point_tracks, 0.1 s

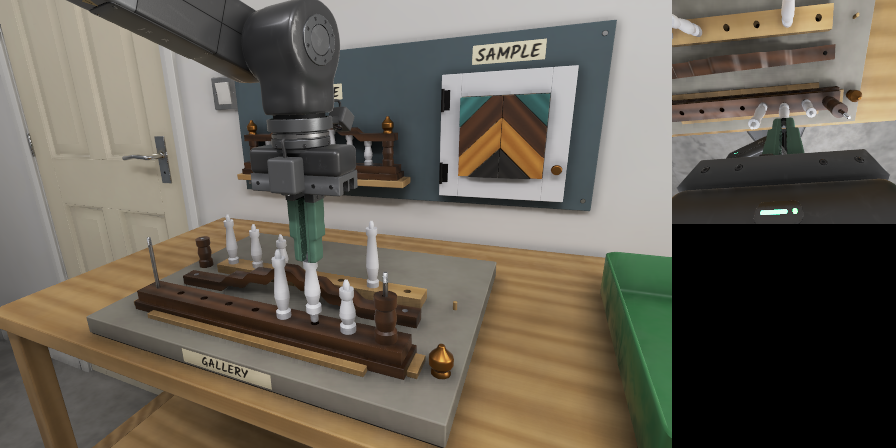R -32 31 480, 5 95 29, 89 9 -44, 6. Camera 327, -5 -95 -30
0: (300.5, 146.0, 0.445)
1: (298.2, 247.6, 0.486)
2: (317.6, 250.3, 0.474)

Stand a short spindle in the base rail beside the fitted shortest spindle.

0: (300.8, 152.8, 0.447)
1: (300.7, 253.8, 0.487)
2: (315.3, 255.9, 0.478)
